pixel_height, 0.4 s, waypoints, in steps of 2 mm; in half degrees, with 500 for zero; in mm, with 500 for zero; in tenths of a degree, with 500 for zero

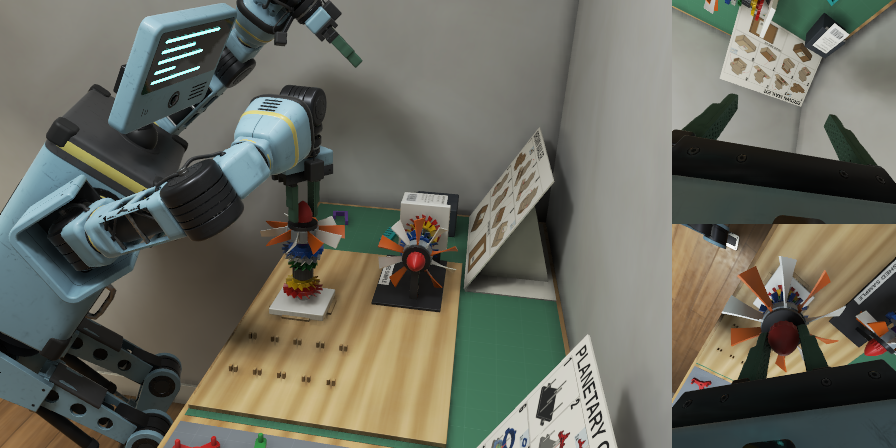R -55 492 1204, 0 100 0, 77 0 64, 35. L 37 236 1464, 70 71 8, -11 0 99, 110. Base. Camera 1503, 1 39 92, 100 -2 0

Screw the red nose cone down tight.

R302211506500605501496 L350054634 B500500500
